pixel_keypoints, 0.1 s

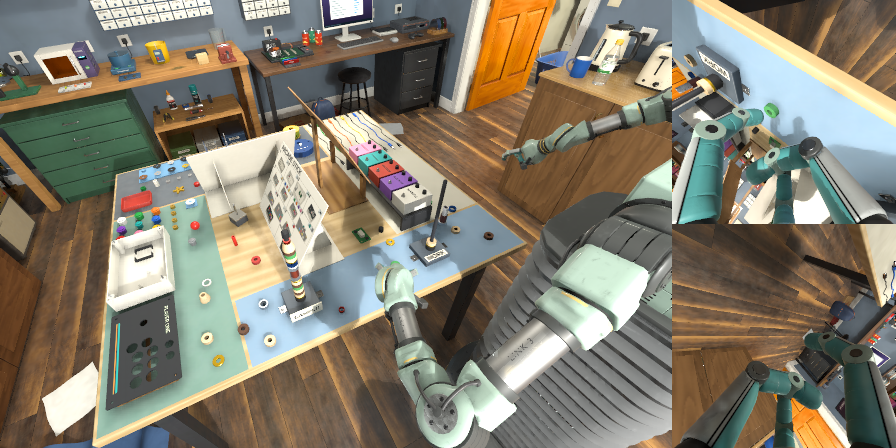R 727 -262 1292, -20 12 97, -31 -95 6, 50, tips 0 29 102, 31 17 147, -31 18 147. L 180 164 950, 19 9 98, -15 99 -7, 50, tips 0 -29 103, 31 -17 147, -31 -18 146. Base. Camera 857, -5 -71 -70

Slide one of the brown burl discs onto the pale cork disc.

R698388498677416499671392499i500500500m500500499 L557585500556598500559563500t500500500i500500500m500500500 B505529559
